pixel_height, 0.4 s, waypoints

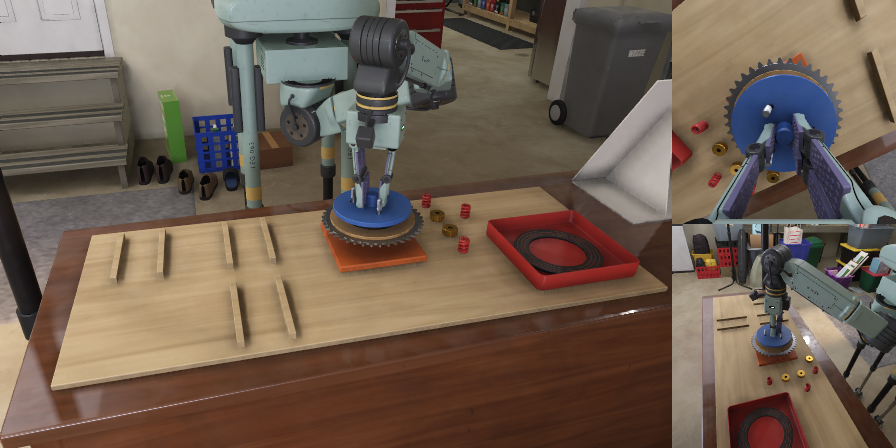R 65 411 816, 0 100 0, -96 0 28, 20. Base. Camera 520, 0 50 87, 100 -1 0

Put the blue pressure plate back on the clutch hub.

R372200095500500500490 B500500500
